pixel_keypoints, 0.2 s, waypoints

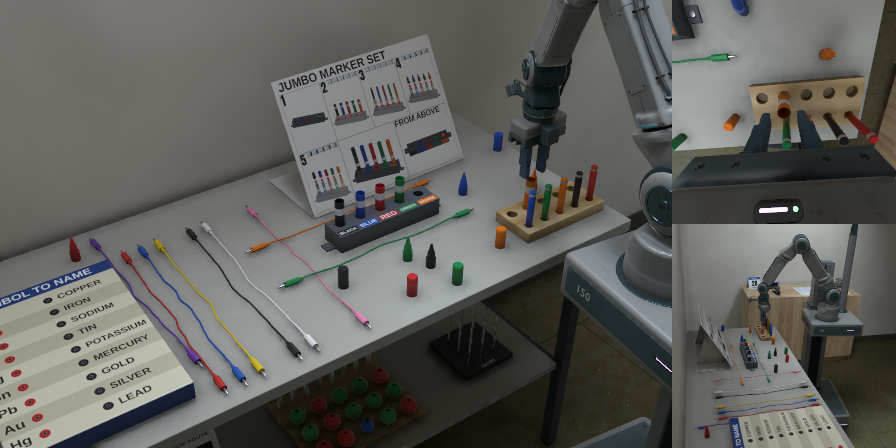R 404 -113 1767, 3 82 57, 84 -33 43, 34. Base. Camera 1055, -2 -82 -58

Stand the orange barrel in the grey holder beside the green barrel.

R700350506683433506703421506 B500500500
